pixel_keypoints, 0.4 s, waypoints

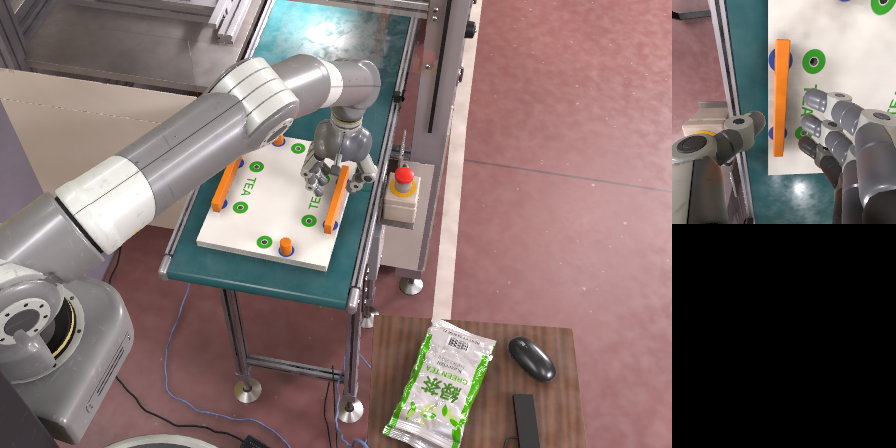R 2 -90 1607, -10 59 80, -97 -24 6, 40, tips 0 -33 176, 30 30 178, 0 30 178, -30 30 178. Base. Camera 1326, 1 -60 -80

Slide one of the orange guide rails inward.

R505399522509458521490450520t500508501i500490500m500490500r500490500 B500500500
